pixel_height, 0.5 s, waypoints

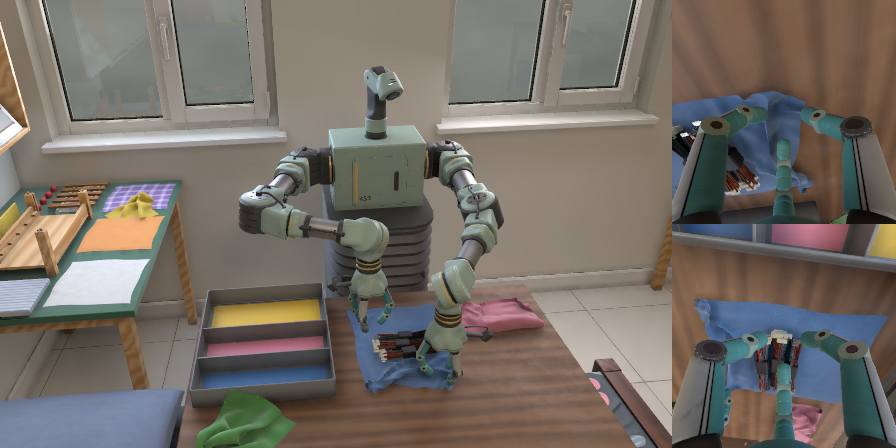R 66 883 1149, 1 100 -5, 31 5 95, 43, tips 0 -30 146, 25 15 146, -26 15 146. L 236 936 1022, 0 100 0, 37 0 -93, 44, tips 0 30 147, 26 -15 147, -25 -15 146. Base. Camera 973, -1 47 88, 100 2 0

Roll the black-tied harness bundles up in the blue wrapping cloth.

R364334086506525500500t500500500i499499500m500500500 L442377013500494500501t500500499i500500500m500500500 B500500500
